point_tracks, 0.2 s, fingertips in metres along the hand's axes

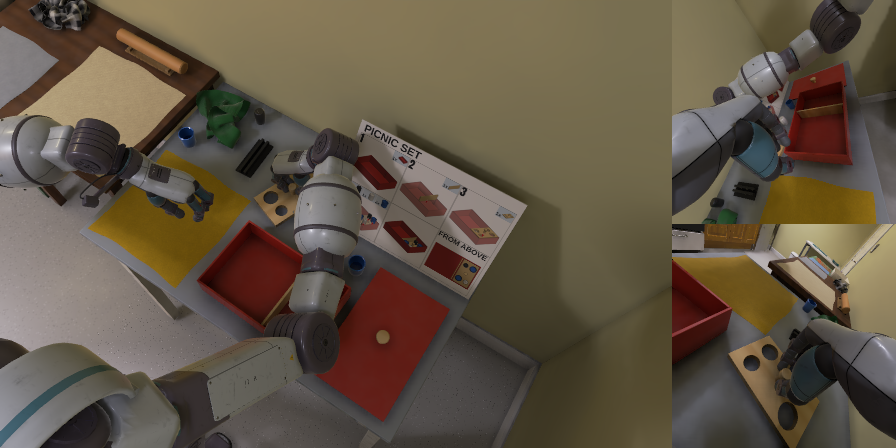R -115 -96 1434, 0 44 90, -90 -39 19, 13, tips 21 40 152, 30 75 154, 6 73 153. L -329 -26 1198, 8 45 89, -100 -1 9, 20, tips 22 -37 153, 30 -78 154, 6 -78 155. Base. Camera 1287, 1 -45 -90
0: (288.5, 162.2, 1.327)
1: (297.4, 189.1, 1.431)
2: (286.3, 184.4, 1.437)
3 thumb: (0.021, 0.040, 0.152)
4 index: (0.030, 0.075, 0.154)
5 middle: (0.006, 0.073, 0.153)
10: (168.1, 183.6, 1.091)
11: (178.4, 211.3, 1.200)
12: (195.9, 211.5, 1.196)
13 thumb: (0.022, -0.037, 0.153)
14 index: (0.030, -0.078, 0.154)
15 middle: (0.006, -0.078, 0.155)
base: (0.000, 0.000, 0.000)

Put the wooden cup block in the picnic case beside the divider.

0: (288.3, 160.5, 1.320)
1: (295.1, 186.7, 1.426)
2: (288.4, 183.9, 1.429)
3 thumb: (0.023, 0.047, 0.150)
4 index: (0.030, 0.068, 0.152)
5 middle: (0.006, 0.072, 0.153)
10: (168.1, 183.5, 1.091)
11: (178.4, 211.2, 1.200)
12: (196.0, 211.4, 1.196)
